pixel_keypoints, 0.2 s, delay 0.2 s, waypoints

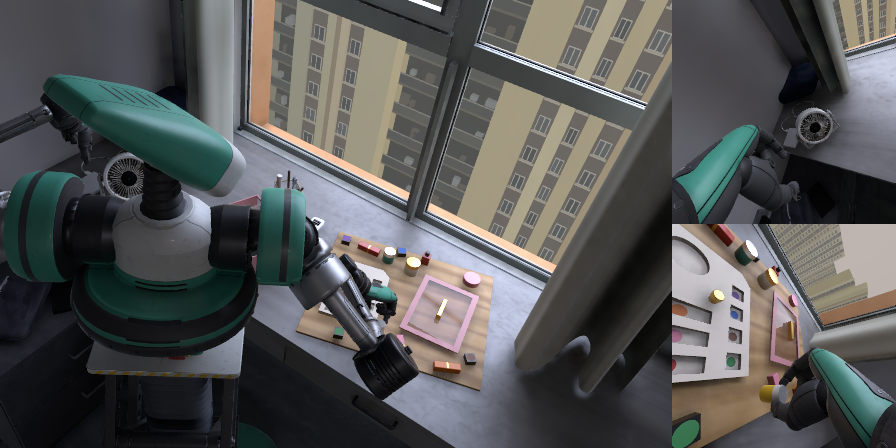R 113 253 1479, 12 92 37, 83 -30 47, 11, tips 15 28 124, 16 64 125, 7 44 65, -10 42 58, -22 41 53. L -620 -178 1428, -12 73 67, 21 68 -70, 23, tips 15 -21 124, 15 -73 126, 7 -44 74, -10 -40 66, -22 -39 60. Base. Camera 2046, 13 -73 -67

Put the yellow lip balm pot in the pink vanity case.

R525561497529625500534620497t500506499i501494498m500500500r501499501l500500500 L244331500252402498254384502t500500500i500500500m500500500r500500499l501500500 B500500500
